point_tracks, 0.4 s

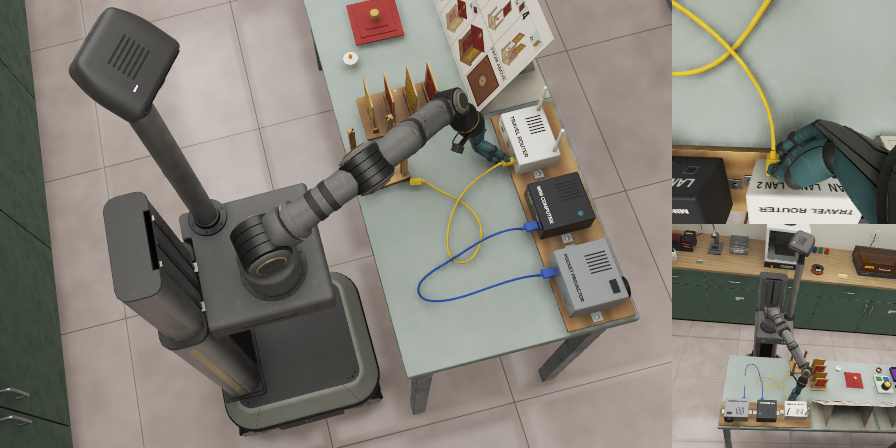R 397 -154 1813, 87 50 6, -10 5 99, 6, tips 16 32 104, 21 52 106, 5 50 106. Base. Camera 1705, -8 -36 -93
0: (460.3, 131.7, 1.806)
1: (505.8, 156.7, 1.800)
2: (502.3, 158.2, 1.826)
3: (0.016, 0.032, 0.104)
4: (0.021, 0.052, 0.106)
5: (0.005, 0.050, 0.106)
base: (0.000, 0.000, 0.000)

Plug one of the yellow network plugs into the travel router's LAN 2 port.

0: (460.2, 131.5, 1.806)
1: (505.9, 156.3, 1.799)
2: (502.2, 157.9, 1.826)
3: (0.016, 0.031, 0.104)
4: (0.020, 0.053, 0.106)
5: (0.006, 0.052, 0.106)
